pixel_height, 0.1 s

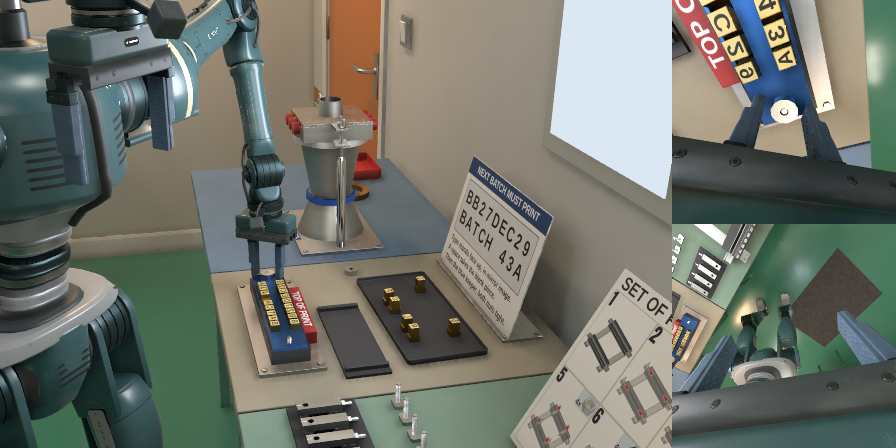R -202 229 736, 0 100 0, -46 0 -89, 110. L -133 694 1453, 0 100 0, -94 0 33, 41. Base. Camera 749, 0 38 93, 100 0 0

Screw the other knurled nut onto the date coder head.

L266270055500500500502 B500500500
